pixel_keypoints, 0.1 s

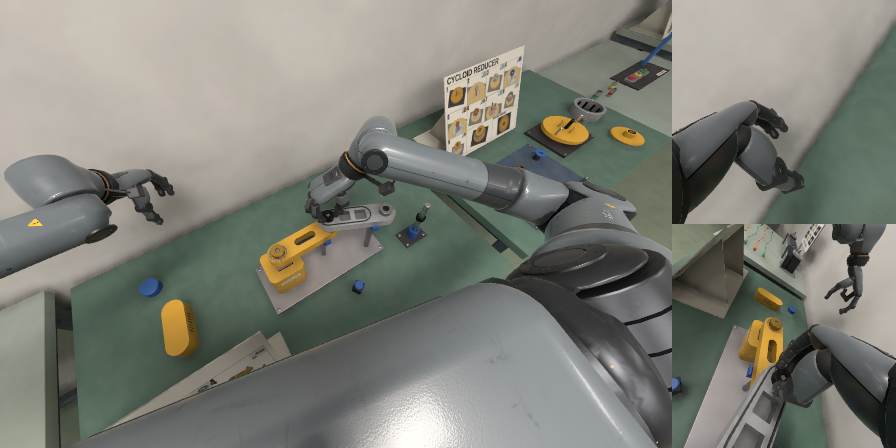R -19 -22 595, 0 53 84, -97 19 -12, 20, tips 15 27 123, 25 61 125, 6 66 125, -14 42 56. L -422 -46 577, 0 53 85, 17 84 -52, 69, tips 17 -4 124, 27 -89 125, 6 -89 125, -13 -41 67. Base. Camera 711, 0 -53 -85

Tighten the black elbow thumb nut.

R490436503496484501486486504t504521492i499489496m500488495r500500500 L280405463317484472324443468t500494500i499505500m500505500r500500500 B500500500
